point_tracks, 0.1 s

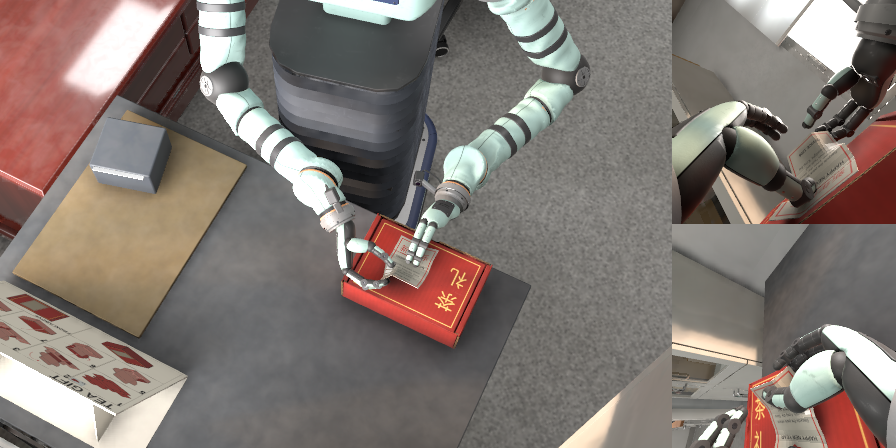R 87 85 1612, 89 39 -23, -36 92 16, 20, tips 13 23 104, 18 56 105, 3 54 105. L 141 58 1632, -39 91 13, 22 -4 97, 61, tips 14 -4 103, 18 -78 105, 4 -79 105. Base. Camera 2420, 0 -42 -91
0: (323.3, 244.5, 1.640)
1: (388.8, 261.1, 1.609)
2: (380.5, 281.9, 1.615)
3: (0.013, 0.023, 0.104)
4: (0.018, 0.056, 0.105)
5: (0.003, 0.054, 0.105)
10: (442.2, 193.5, 1.617)
11: (418.0, 254.1, 1.672)
12: (411.7, 257.8, 1.593)
13: (0.014, -0.004, 0.103)
14: (0.018, -0.078, 0.105)
15: (0.004, -0.079, 0.105)
base: (0.000, 0.000, 0.000)

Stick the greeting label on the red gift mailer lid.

0: (321.2, 246.4, 1.638)
1: (386.7, 263.2, 1.607)
2: (377.9, 284.6, 1.614)
3: (0.013, 0.023, 0.105)
4: (0.017, 0.057, 0.106)
5: (0.003, 0.056, 0.106)
10: (441.6, 194.2, 1.619)
11: (418.2, 254.4, 1.683)
12: (410.5, 258.8, 1.587)
13: (0.013, 0.012, 0.100)
